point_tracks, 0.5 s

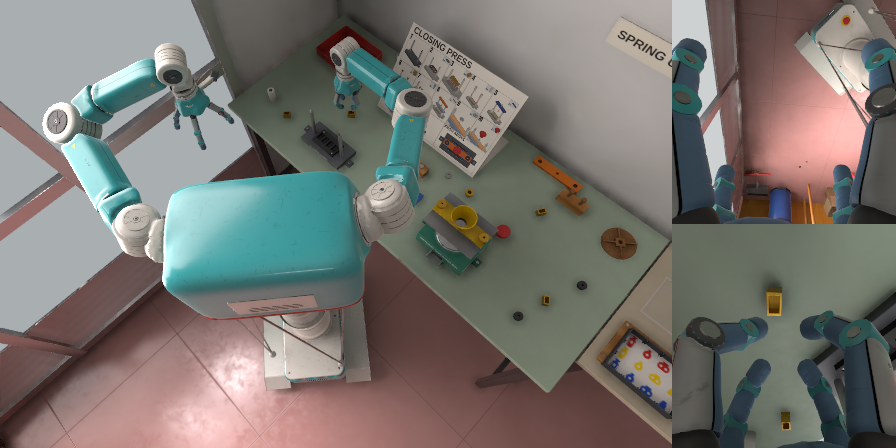R 40 -407 1444, 6 40 92, -77 60 -21, 36, tips 0 -25 123, 25 0 123, 0 25 123, -24 0 123. L -355 -271 1168, 6 40 92, 99 -10 -2, 126, tips 0 73 123, 73 0 123, 0 -73 123, -73 0 123. Base. Camera 1258, -6 -39 -92
0: (345.7, 75.1, 1.334)
1: (353.4, 96.1, 1.450)
2: (340.4, 105.3, 1.438)
3: (0.000, -0.025, 0.123)
4: (0.025, 0.000, 0.123)
5: (0.000, 0.025, 0.123)
6: (-0.024, 0.000, 0.123)
10: (186.1, 92.2, 1.058)
11: (229.8, 119.3, 1.166)
12: (176.0, 125.1, 1.169)
13: (0.000, 0.073, 0.123)
14: (0.073, 0.000, 0.123)
15: (0.000, -0.073, 0.123)
16: (-0.073, 0.000, 0.123)
base: (0.000, 0.000, 0.000)

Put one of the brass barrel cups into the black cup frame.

0: (347.5, 82.5, 1.376)
1: (355.3, 102.6, 1.491)
2: (341.9, 111.0, 1.481)
3: (0.000, -0.025, 0.122)
6: (-0.025, 0.000, 0.123)
10: (186.1, 92.3, 1.057)
11: (229.8, 119.4, 1.166)
12: (176.0, 125.1, 1.169)
